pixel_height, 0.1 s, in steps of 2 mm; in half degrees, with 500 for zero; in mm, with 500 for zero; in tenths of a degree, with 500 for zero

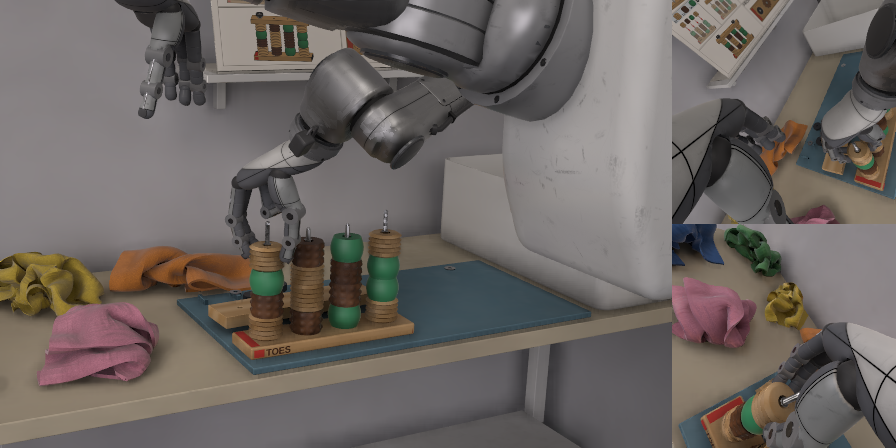R -74 347 1207, 4 100 7, -84 0 54, 34, tips 14 25 134, 26 75 135, 7 74 135, -12 47 60. L -178 159 1144, 0 100 0, -21 0 -98, 104, tips 9 10 133, 25 -112 135, 6 -113 135, -11 -113 131. Base. Camera 1288, 1 25 97, 100 -3 0

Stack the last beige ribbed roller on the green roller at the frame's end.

R268233479500502500501t500500500i500500500m500501500r500499500 L173099565 B500500500
